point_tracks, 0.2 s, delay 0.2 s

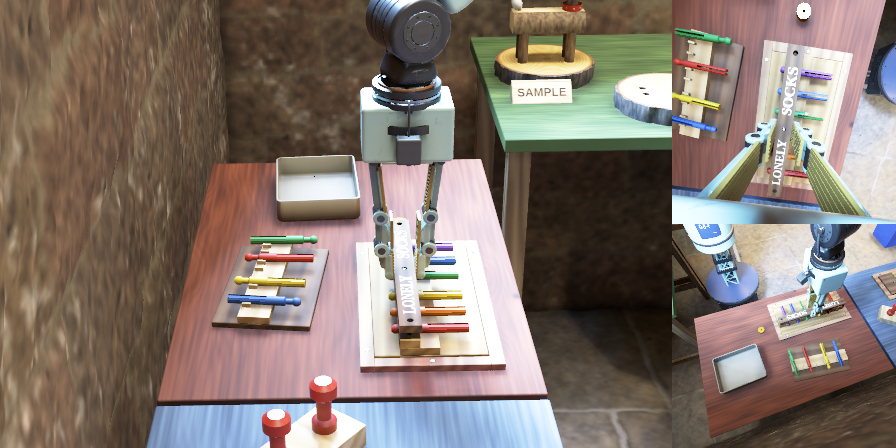R 95 49 1561, 2 89 46, 100 -2 0, 29. Camera 837, -2 -89 -46
0: (404.5, 179.7, 1.506)
1: (386.0, 258.2, 1.561)
2: (421.1, 257.5, 1.561)

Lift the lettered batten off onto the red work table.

0: (410.7, 148.2, 1.521)
1: (394.5, 227.0, 1.576)
2: (424.8, 226.4, 1.576)
